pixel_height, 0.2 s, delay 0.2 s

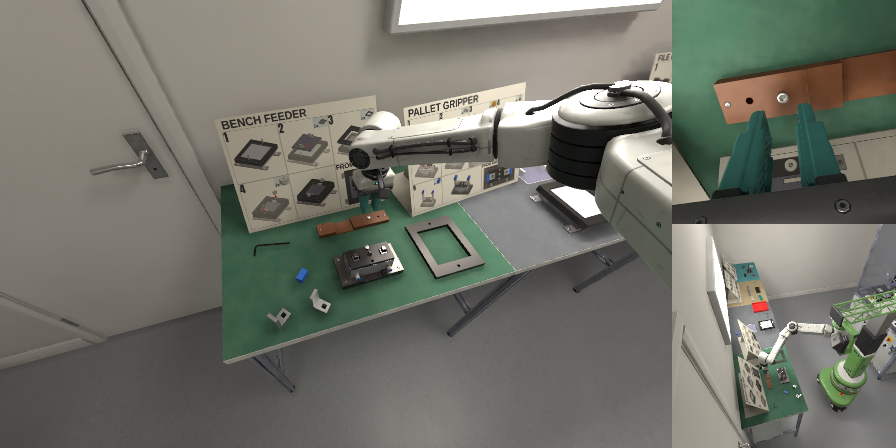R 93 517 491, 0 100 0, -95 0 -30, 23. Base. Head -22 50. Camera 572, 0 77 64, 100 0 0

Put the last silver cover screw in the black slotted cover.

R367212028 E499499
